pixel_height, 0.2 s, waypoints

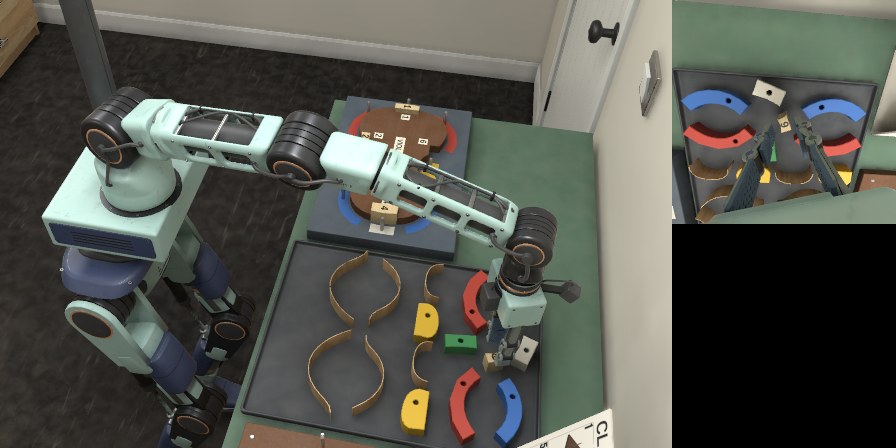R 279 1073 676, 0 100 0, 13 -1 -99, 35. Base. Camera 1150, 0 75 66, 100 0 0

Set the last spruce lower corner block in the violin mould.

R498347068500497500500 B500500500
